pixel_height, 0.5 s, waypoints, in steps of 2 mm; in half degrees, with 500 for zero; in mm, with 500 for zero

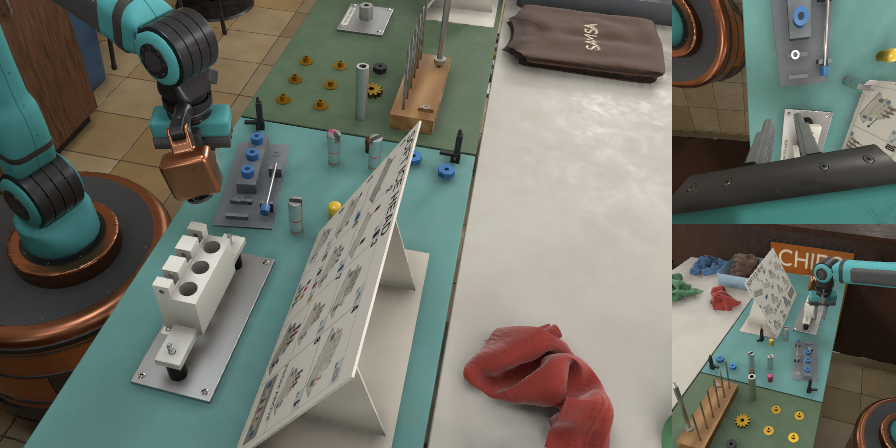R -208 639 751, 0 100 -1, 100 0 5, 28. Camera 1572, 0 70 71, 100 0 0

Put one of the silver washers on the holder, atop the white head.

R212177435501485500500
